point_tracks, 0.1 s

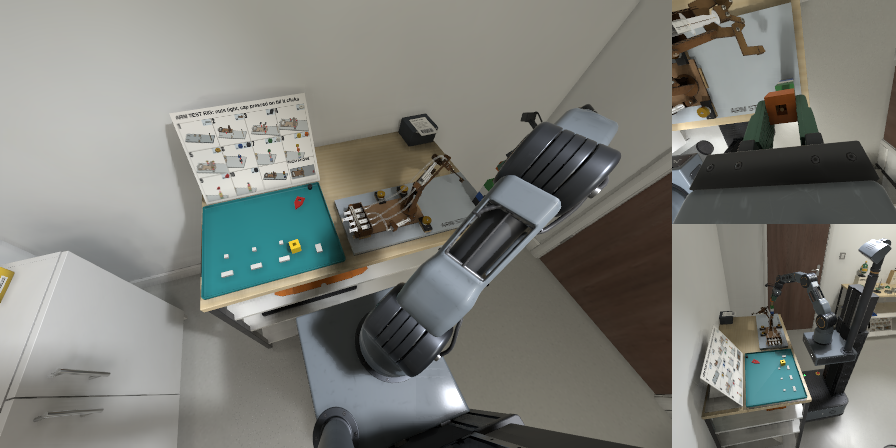R 502 -161 703, -11 24 97, 96 -24 16, 29. Base. Camera 682, 0 -57 -82
0: (547.9, 144.6, 0.587)
1: (501.2, 169.0, 0.699)
2: (515.5, 165.6, 0.707)
base: (0.000, 0.000, 0.000)

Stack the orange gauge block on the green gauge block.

0: (546.8, 145.9, 0.590)
1: (504.7, 169.0, 0.704)
2: (510.5, 167.6, 0.707)
